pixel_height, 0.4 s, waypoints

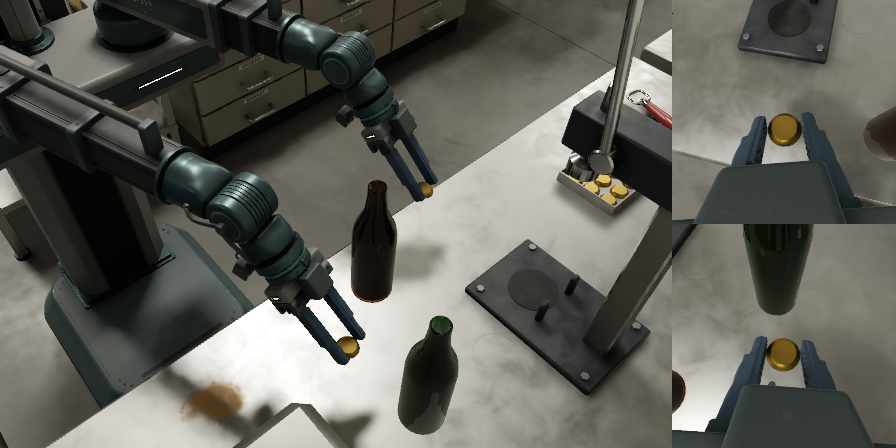R 10 742 416, 52 79 -32, -53 1 -85, 32. L 137 741 705, 52 79 -33, -54 1 -84, 33. Camera 857, -1 76 64, 100 1 0

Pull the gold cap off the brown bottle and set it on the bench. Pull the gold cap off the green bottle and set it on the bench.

R347359069499500498468 L420204070499500498491
